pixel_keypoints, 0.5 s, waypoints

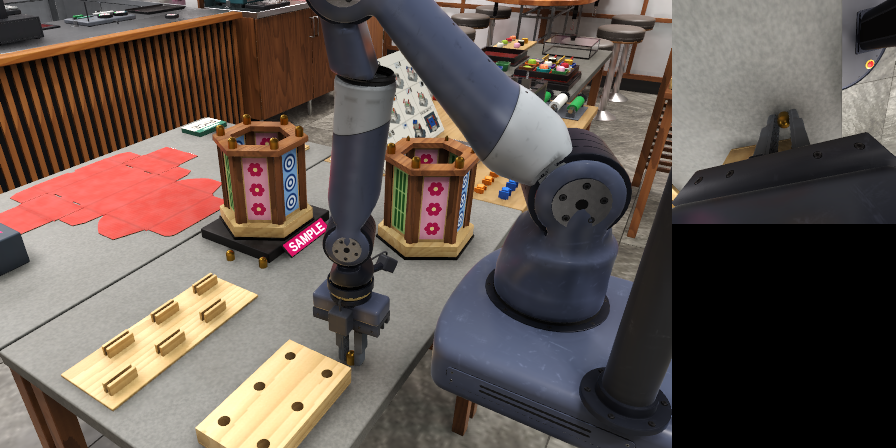R 26 211 867, 3 87 49, 88 21 -42, 17. Base. Camera 628, -1 -87 -49

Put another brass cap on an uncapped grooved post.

R516570485511660482522665490 B500500500
